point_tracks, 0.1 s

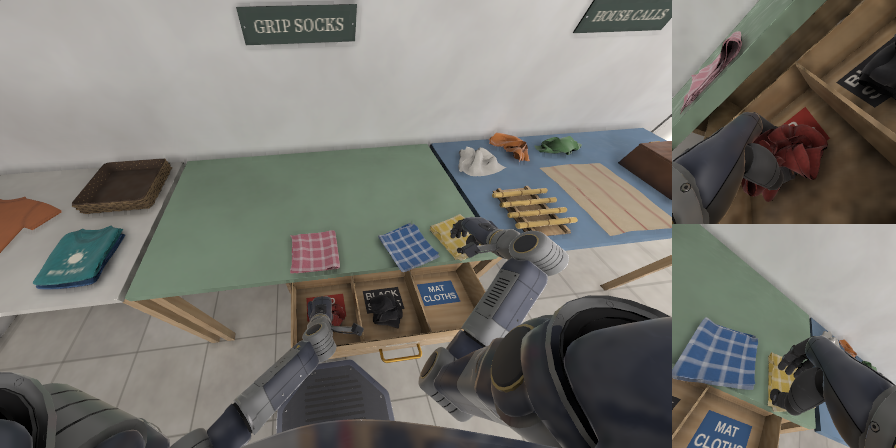R 363 54 666, -1 47 88, -6 -88 47, 31, tips 15 23 124, 21 70 126, 4 70 125, -13 70 122, -27 72 109. L -34 318 786, 0 59 81, 7 81 -58, 18, tips 15 -24 125, 21 -57 126, 4 -57 126, -13 -51 122, -28 -51 109. Base. Camera 1491, 0 -61 -79
0: (480.8, 222.0, 0.560)
1: (459.9, 249.2, 0.654)
2: (454.5, 233.3, 0.678)
3: (0.015, 0.023, 0.124)
4: (0.021, 0.070, 0.126)
5: (0.004, 0.070, 0.125)
6: (-0.013, 0.070, 0.122)
7: (-0.027, 0.072, 0.109)
10: (324.0, 303.6, 0.689)
11: (325.5, 319.4, 0.775)
12: (325.0, 308.2, 0.797)
13: (0.015, -0.024, 0.125)
14: (0.021, -0.057, 0.126)
15: (0.004, -0.057, 0.126)
16: (-0.013, -0.051, 0.122)
17: (-0.028, -0.051, 0.109)
base: (0.000, 0.000, 0.000)

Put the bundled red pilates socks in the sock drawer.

0: (480.7, 222.1, 0.560)
1: (459.9, 249.2, 0.654)
2: (454.4, 233.2, 0.678)
3: (0.016, 0.023, 0.124)
7: (-0.028, 0.073, 0.109)
10: (323.8, 303.9, 0.690)
11: (325.3, 317.3, 0.781)
12: (325.0, 310.5, 0.794)
13: (0.015, -0.029, 0.124)
14: (0.020, -0.054, 0.125)
15: (0.004, -0.055, 0.125)
16: (-0.012, -0.050, 0.122)
